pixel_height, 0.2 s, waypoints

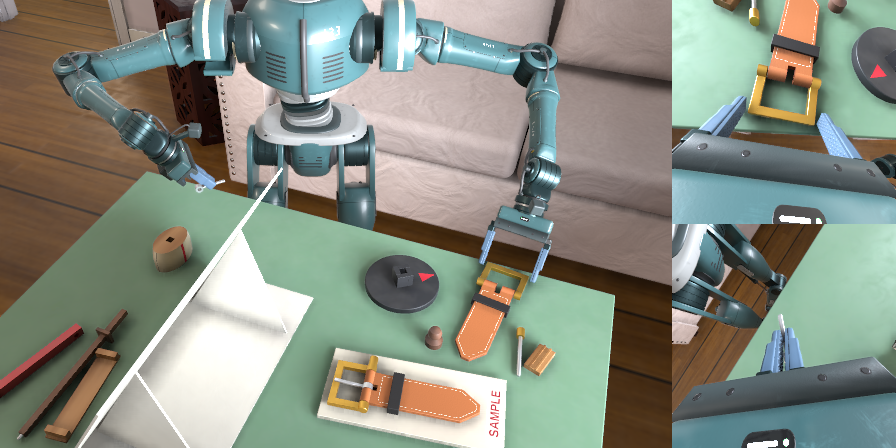R -287 888 1113, 55 81 22, 37 0 -93, 5. L 365 963 917, -33 72 -61, -88 0 48, 100. Base. Camera 979, 0 67 74, 100 0 0

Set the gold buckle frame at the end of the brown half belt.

R208181091500501501495 L507265020500500500500 B500500500
